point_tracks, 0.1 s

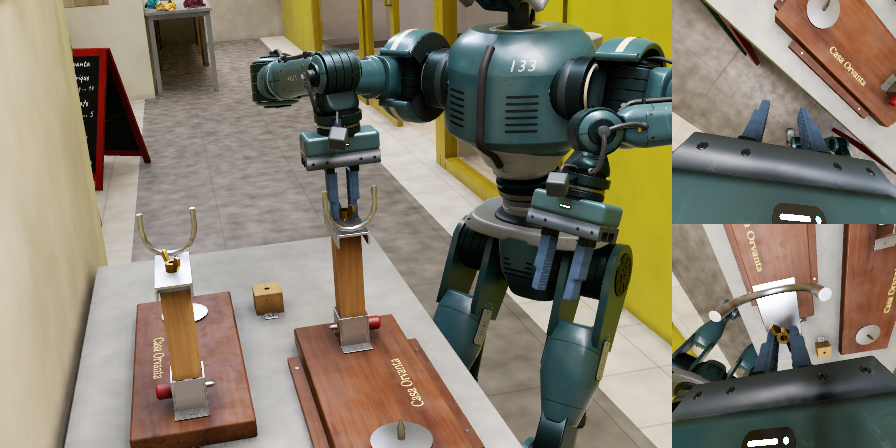R 12 -22 1247, 6 94 35, -97 14 -19, 16. L 292 82 1095, -21 97 12, -63 -23 74, 40. Base. Camera 1477, -6 -94 -34
0: (338.1, 131.1, 1.205)
1: (354.5, 206.9, 1.250)
2: (331.5, 210.0, 1.244)
10: (577.3, 197.0, 1.081)
11: (536.8, 278.9, 1.117)
12: (574.0, 291.5, 1.073)
base: (0.000, 0.000, 0.000)

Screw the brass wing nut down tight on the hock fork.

0: (338.0, 131.2, 1.205)
1: (349.4, 207.8, 1.248)
2: (336.4, 209.3, 1.245)
